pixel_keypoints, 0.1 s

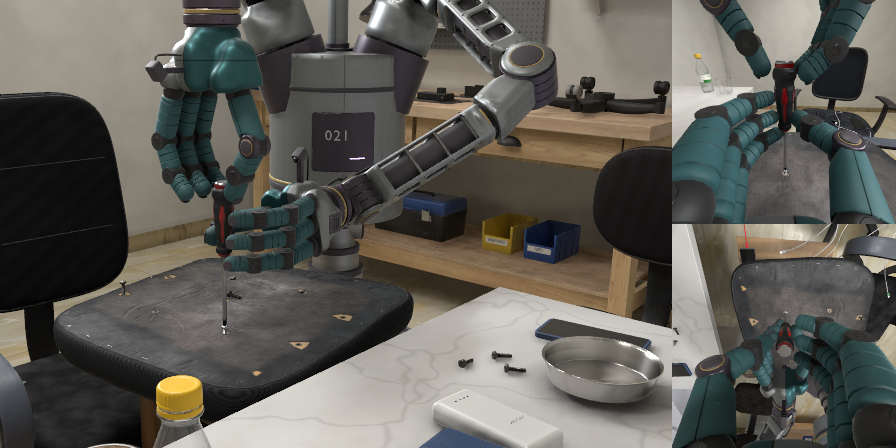R -181 -63 1239, 0 97 24, -80 -15 58, 37, tips 0 -34 232, 37 31 235, 0 31 234, -37 31 234. L -167 22 1283, -60 20 -77, -80 -16 58, 18, tips 0 25 232, 37 -26 234, 0 -21 235, -37 -14 235. Camera 461, 1 -97 -25

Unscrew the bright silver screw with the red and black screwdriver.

R377318504385441495373431511t500500500i500500500m500500500r500500500 L444497500389517497400521503t500496499i500503500m500502499r500503499
